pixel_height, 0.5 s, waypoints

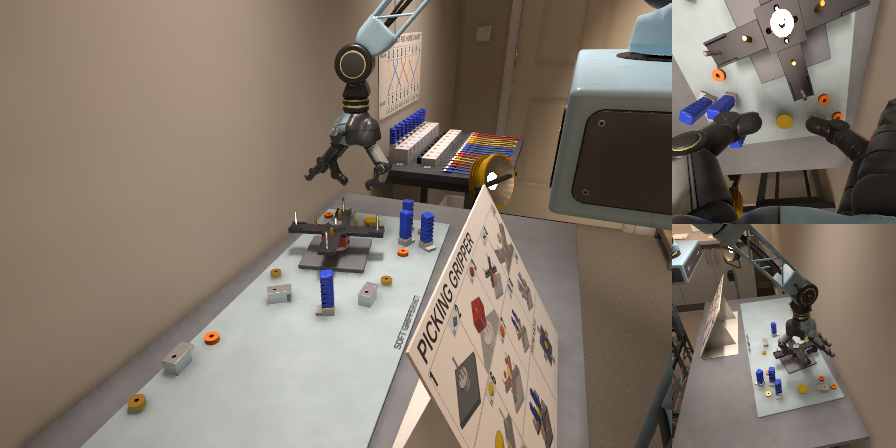R 37 349 961, -1 100 0, -83 0 56, 51, tips 0 -38 161, 30 123 159, 0 36 163, -30 125 157. Camera 505, -2 43 90, 100 4 0

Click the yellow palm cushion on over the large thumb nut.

R371200082499582500501t500500500i500503497m500500500r500500500
